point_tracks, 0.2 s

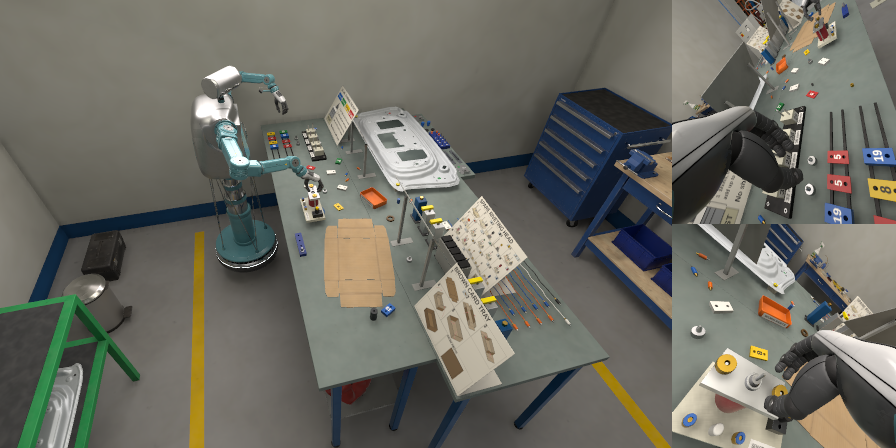R -125 -192 2094, -1 73 69, 100 -4 5, 34, tips 14 21 124, 24 71 125, 6 71 125. L -379 -781 2600, 0 73 68, -80 -41 44, 28, tips 15 -25 125, 24 -68 126, 6 -68 125. Base. Camera 1466, 0 -73 -69
0: (311.8, 171.1, 2.012)
1: (307.7, 188.9, 2.093)
2: (317.5, 188.6, 2.095)
3: (0.014, 0.021, 0.124)
4: (0.024, 0.071, 0.125)
5: (0.006, 0.071, 0.125)
10: (278.7, 94.0, 2.519)
11: (278.0, 109.8, 2.611)
12: (283.1, 111.6, 2.590)
13: (0.015, -0.025, 0.125)
14: (0.024, -0.068, 0.126)
15: (0.006, -0.068, 0.125)
base: (0.000, 0.000, 0.000)

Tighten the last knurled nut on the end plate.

0: (311.0, 168.0, 2.027)
1: (307.3, 186.6, 2.103)
2: (316.4, 184.7, 2.116)
3: (0.015, 0.022, 0.124)
10: (278.7, 94.0, 2.519)
11: (278.1, 109.8, 2.611)
12: (283.1, 111.6, 2.590)
